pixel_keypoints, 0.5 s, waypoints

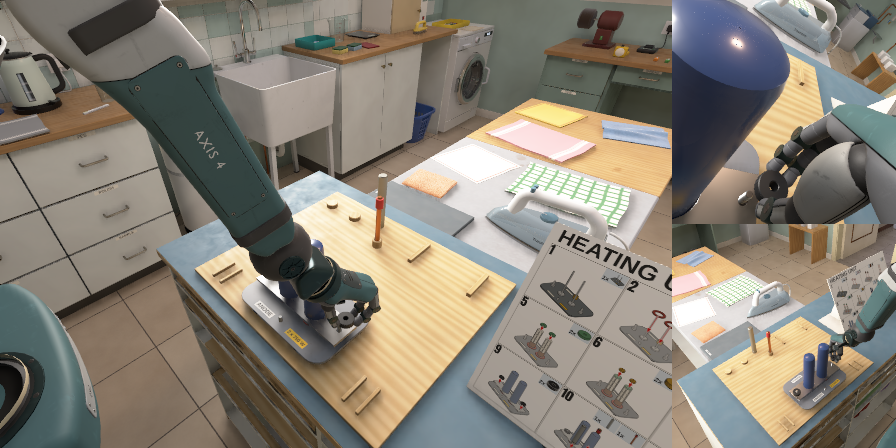R 17 160 632, -9 75 66, 94 -15 30, 22, tips 15 28 125, 25 66 126, 6 64 125. Base. Camera 592, -2 -80 -60

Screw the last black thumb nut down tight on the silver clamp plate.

R510568521496641521509635515t501508498i499495499m500497499 B500500500
